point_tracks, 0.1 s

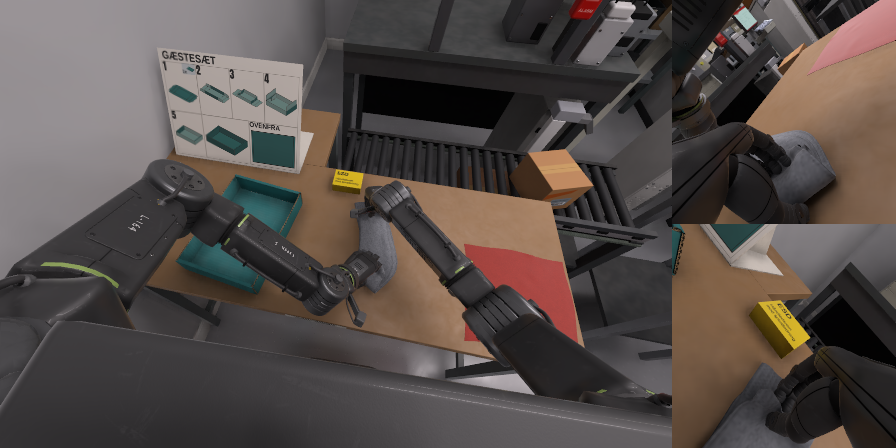R 96 -37 786, 0 52 85, -10 -85 52, 8, tips 12 28 105, 18 50 105, 3 47 105, -11 47 102, -23 48 92. L 77 129 686, 14 38 91, -67 72 -20, 40, tips 12 -13 104, 18 -65 105, 4 -66 105, -11 -66 102, -23 -67 92. Base. Head 8 59. Camera 1474, 0 -52 -86
0: (374.2, 182.5, 0.684)
1: (369.8, 213.9, 0.779)
2: (368.2, 205.8, 0.794)
3: (0.012, 0.028, 0.105)
4: (0.018, 0.050, 0.105)
5: (0.003, 0.047, 0.105)
6: (-0.011, 0.047, 0.102)
7: (-0.023, 0.048, 0.092)
10: (364.1, 263.1, 0.577)
11: (358.2, 284.3, 0.680)
12: (373.8, 266.2, 0.692)
13: (0.012, -0.013, 0.104)
14: (0.018, -0.065, 0.105)
15: (0.004, -0.066, 0.105)
16: (-0.011, -0.066, 0.102)
17: (-0.023, -0.067, 0.092)
base: (0.000, 0.000, 0.000)
head: (0.145, 1.027)

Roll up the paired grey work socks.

0: (373.8, 182.0, 0.685)
1: (369.2, 212.2, 0.782)
2: (368.0, 206.4, 0.792)
3: (0.012, 0.033, 0.105)
4: (0.018, 0.045, 0.105)
5: (0.003, 0.041, 0.106)
6: (-0.011, 0.042, 0.102)
7: (-0.023, 0.043, 0.092)
10: (364.3, 263.1, 0.577)
11: (358.3, 284.4, 0.681)
12: (373.8, 266.3, 0.693)
14: (0.017, -0.065, 0.105)
15: (0.004, -0.065, 0.105)
17: (-0.023, -0.068, 0.092)
